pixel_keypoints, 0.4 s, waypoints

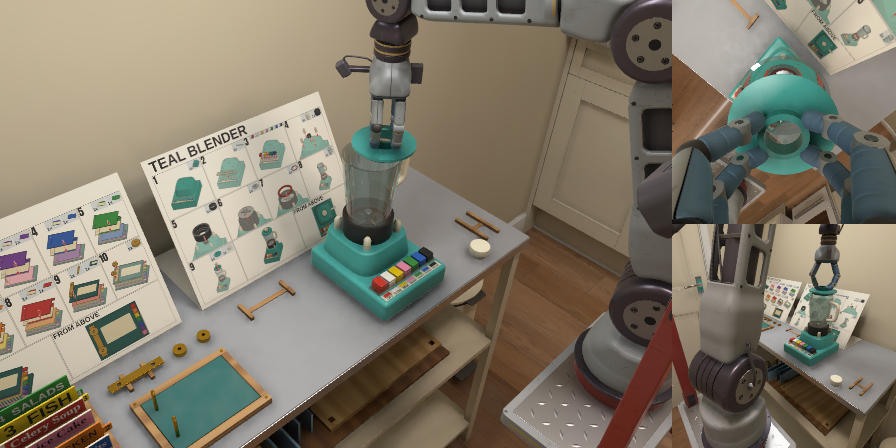R 87 -159 1152, -2 77 64, 4 -64 77, 32, tips 19 -24 146, 18 24 146, -18 23 146, -18 -23 146. Base. Camera 924, 2 -77 -63

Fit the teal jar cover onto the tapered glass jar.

R545276504540376509540359498t500509497i500485495m500485495r500515495 B500500500
